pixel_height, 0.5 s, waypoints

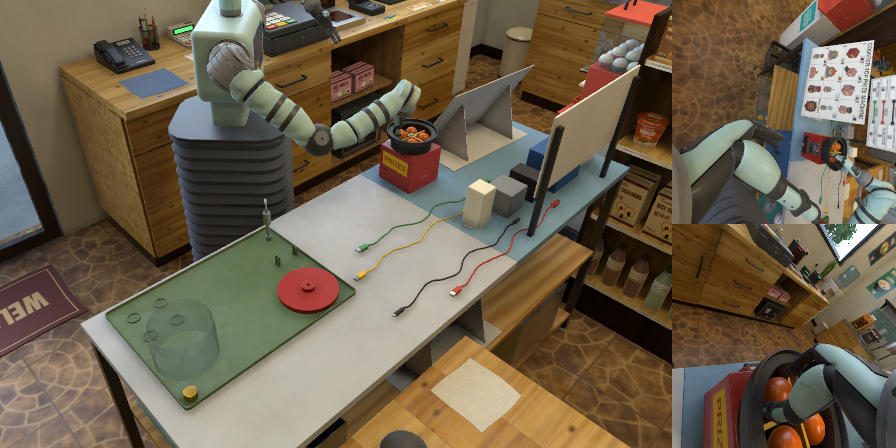R 208 891 1615, 0 100 0, 17 0 99, 21, tips 12 15 105, 12 60 105, 5 37 53. L -7 689 1992, 34 8 -94, -39 -89 -22, 81, tips 13 10 103, 18 -89 104, 3 -90 105. Base. Camera 1063, 0 62 79, 100 -1 0

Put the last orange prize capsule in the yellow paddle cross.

R398135161500500500486t500502500i501497499m500500500 L332028374500500500500m500500500 B500500500
